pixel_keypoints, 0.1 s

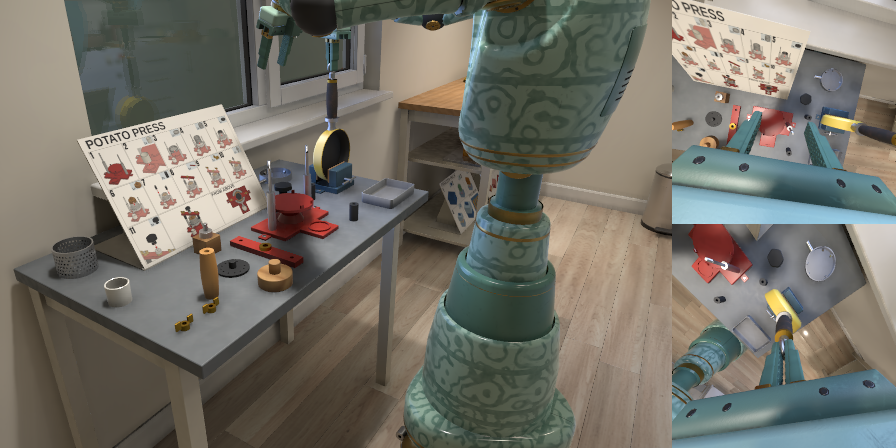R -10 -437 1399, 0 91 42, -55 -35 76, 5. L -148 -380 1182, -29 77 57, 55 -35 76, 60. Base. Camera 1312, 1 -91 -42

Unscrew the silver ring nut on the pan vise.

R495194500497264503494264498 L448179500 B500500500
